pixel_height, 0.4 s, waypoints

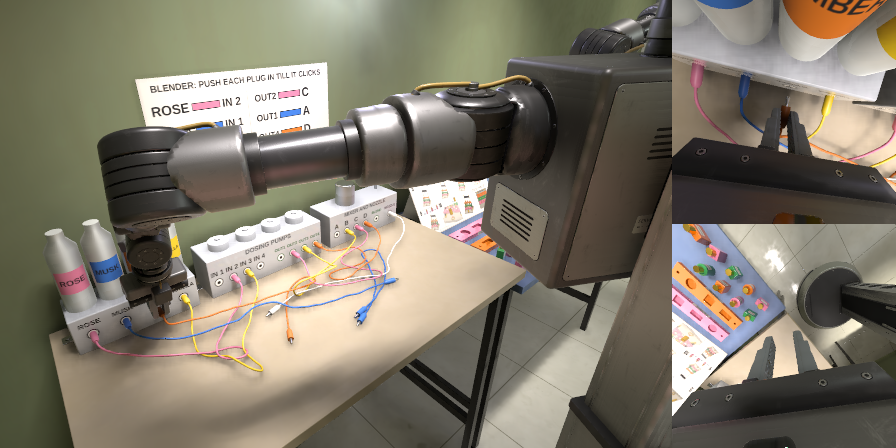R 527 342 886, 0 100 0, 22 0 -98, 26. L -382 526 655, -22 94 27, 77 0 64, 11. Camera 590, -1 45 89, 100 2 0

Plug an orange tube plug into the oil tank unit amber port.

R558179249 L159313050500501501489
